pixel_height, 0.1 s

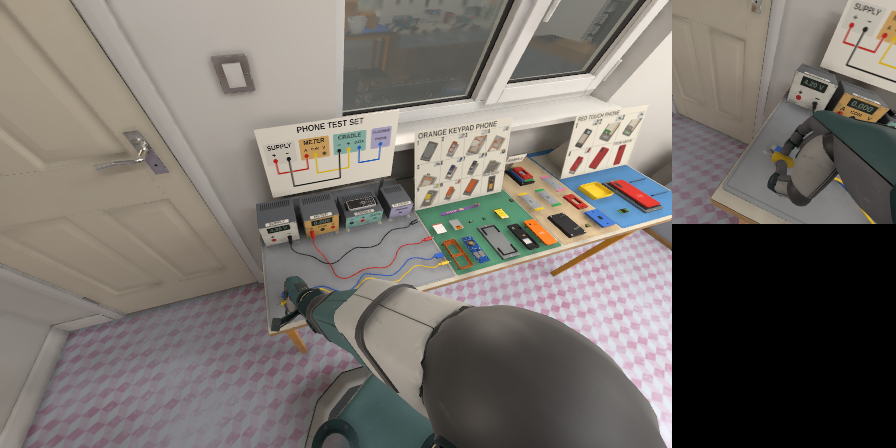R -143 650 220, -40 91 -11, -22 2 97, 3, tips 18 32 105, 19 55 108, 7 45 63. Base. Head 46 52. Camera 696, 0 79 61, 100 0 0

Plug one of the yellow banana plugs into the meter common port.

R289291071491516504497t500500499i501496497m500500500
